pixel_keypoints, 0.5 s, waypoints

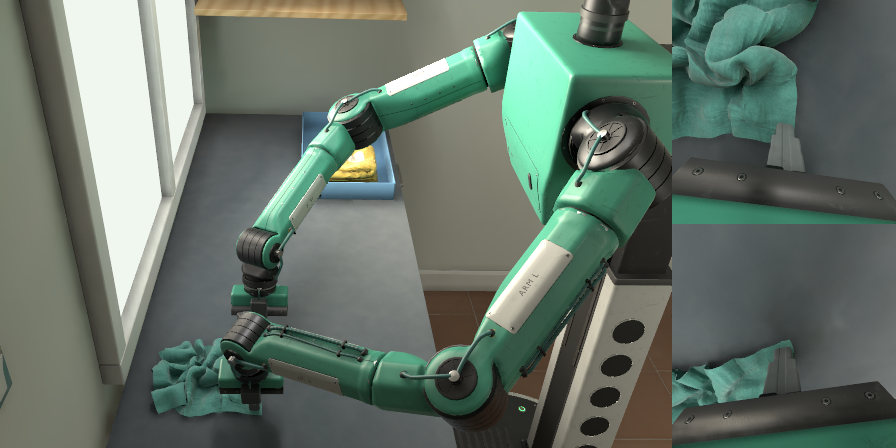R -155 243 1406, -4 94 33, 100 2 4, 0. L -151 332 1274, -4 68 73, 100 1 4, 0. Base. Camera 1782, 3 -83 -55

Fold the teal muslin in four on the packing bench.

R454580532448657532458658532 L450724497458774497444774497 B500500500
